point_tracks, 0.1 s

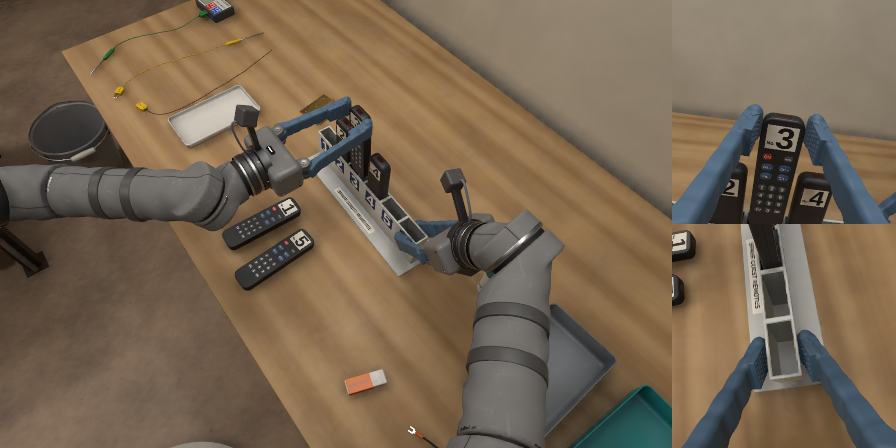R 130 20 780, -34 -5 94, 84 -47 27, 26. L 25 -161 714, 84 -49 25, 55 70 -45, 40. Camera 736, -2 -53 -85
0: (453.6, 241.0, 0.668)
1: (401.6, 241.4, 0.774)
2: (423.2, 228.3, 0.787)
10: (284.2, 154.0, 0.684)
11: (362.8, 130.5, 0.700)
12: (340.7, 106.9, 0.727)

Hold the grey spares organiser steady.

0: (453.7, 240.9, 0.667)
1: (407.7, 237.7, 0.777)
2: (417.5, 231.8, 0.783)
10: (285.0, 159.2, 0.694)
11: (360.7, 134.4, 0.713)
12: (342.4, 114.7, 0.736)
